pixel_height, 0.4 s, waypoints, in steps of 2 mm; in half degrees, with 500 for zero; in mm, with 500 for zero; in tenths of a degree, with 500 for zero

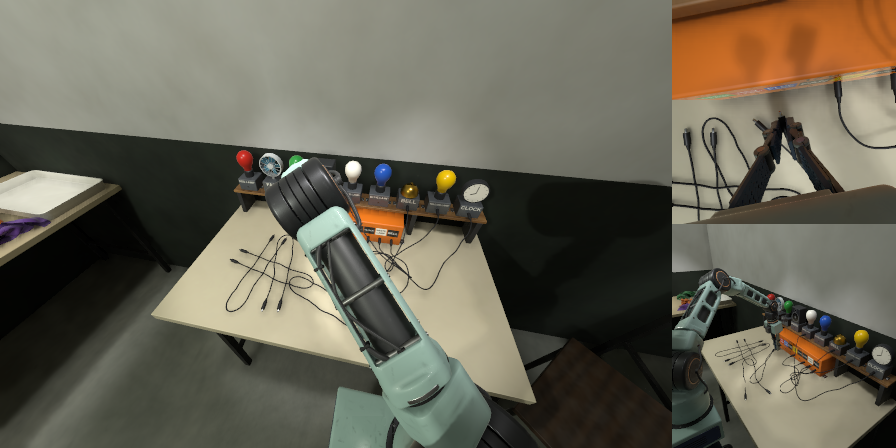R -65 634 608, 2 98 17, 100 0 -8, 10. Base. Camera 1512, 0 68 73, 100 0 0

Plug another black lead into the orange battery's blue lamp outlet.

R320234430500514500490
